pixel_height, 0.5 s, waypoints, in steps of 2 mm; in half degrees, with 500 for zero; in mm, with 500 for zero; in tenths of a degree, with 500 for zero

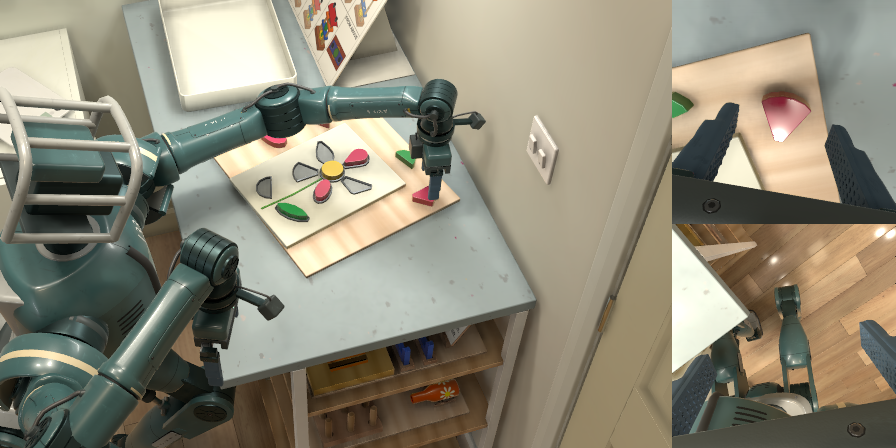R -164 1207 784, 0 100 0, -11 0 -99, 110. L 187 1396 1287, 1 100 0, 10 0 -99, 67. Base. Camera 2321, 0 77 64, 100 0 0

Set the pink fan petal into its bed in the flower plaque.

R223343557 L430191445499497501500 B500500500
